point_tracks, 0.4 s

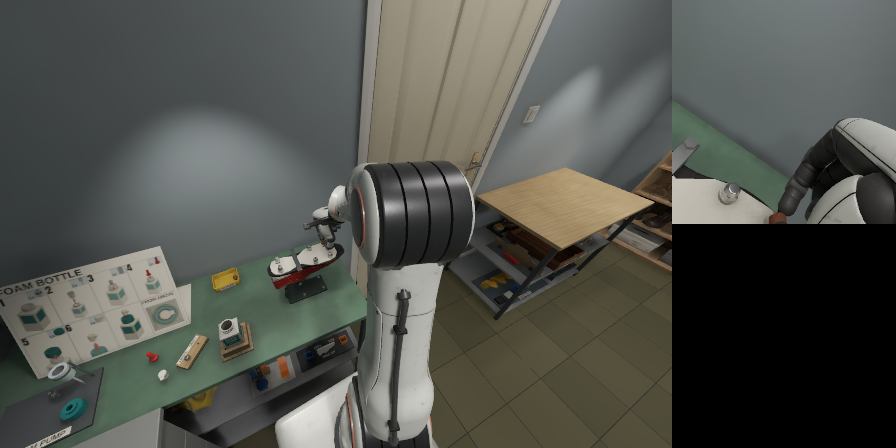R -43 70 899, 1 77 64, -39 -58 71, 1, tips 25 49 154, 26 79 157, 9 62 97, -14 59 86, -31 57 78. Base. Camera 835, 0 -76 -65
0: (322.5, 216.5, 0.823)
1: (324.7, 243.2, 0.892)
2: (322.8, 239.7, 0.907)
3: (0.025, 0.049, 0.154)
4: (0.026, 0.079, 0.157)
5: (0.009, 0.062, 0.097)
6: (-0.014, 0.059, 0.086)
7: (-0.031, 0.057, 0.078)
base: (0.000, 0.000, 0.000)

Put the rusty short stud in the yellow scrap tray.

0: (322.6, 216.9, 0.823)
1: (324.6, 243.2, 0.894)
2: (321.5, 240.3, 0.906)
3: (0.025, 0.051, 0.153)
4: (0.027, 0.075, 0.155)
6: (-0.014, 0.058, 0.087)
7: (-0.030, 0.057, 0.079)
